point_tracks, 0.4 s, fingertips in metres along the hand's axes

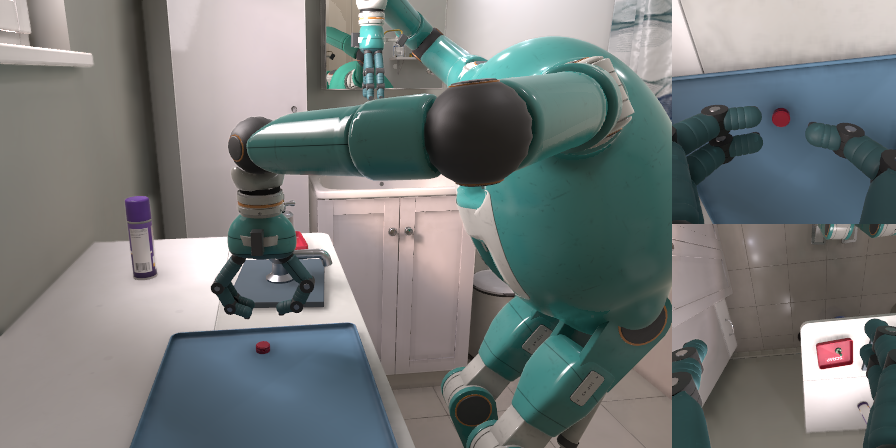R 82 -311 1249, 0 96 28, 9 27 -96, 126, tips 0 -75 146, 12 74 147, -12 74 147. L -98 125 734, 0 96 29, 100 1 -3, 32, tips 0 25 129, 12 -24 130, -12 -24 131. Base. Camera 374, 0 -96 -28
0: (370.4, 37.4, 1.216)
1: (365.3, 90.2, 1.319)
2: (374.6, 92.4, 1.179)
3 thumb: (0.000, -0.075, 0.146)
4 index: (0.012, 0.074, 0.147)
5 middle: (-0.012, 0.074, 0.147)
10: (260.8, 230.8, 0.700)
11: (282.8, 313.6, 0.734)
12: (245.8, 313.1, 0.735)
13 thumb: (0.000, 0.025, 0.129)
14 index: (0.012, -0.024, 0.130)
15 middle: (-0.012, -0.024, 0.131)
base: (0.000, 0.000, 0.000)

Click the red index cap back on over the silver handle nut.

0: (370.5, 37.4, 1.216)
1: (365.3, 90.1, 1.319)
2: (374.6, 92.4, 1.179)
10: (260.4, 255.3, 0.694)
11: (282.9, 336.4, 0.731)
12: (244.8, 338.2, 0.726)
